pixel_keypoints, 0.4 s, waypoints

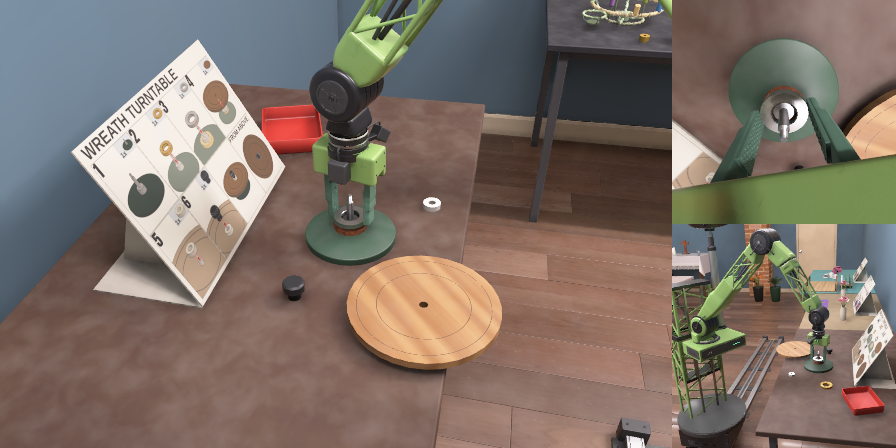R 25 -15 1118, 4 80 60, 88 26 -40, 57. Base. Camera 702, -3 -80 -60

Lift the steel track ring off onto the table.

R513331459497421461533434463 B500500500
